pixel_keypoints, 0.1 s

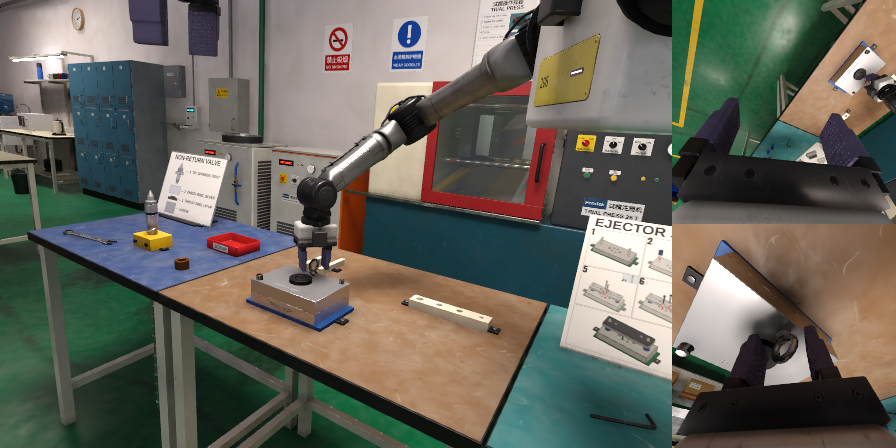R -54 97 1006, -5 97 24, 95 -3 32, 46. L -189 -222 497, -9 95 29, 25 -26 93, 94. Base. Camera 439, 6 -97 -24

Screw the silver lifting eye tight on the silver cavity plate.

R479486499467562488487553511 L341099500
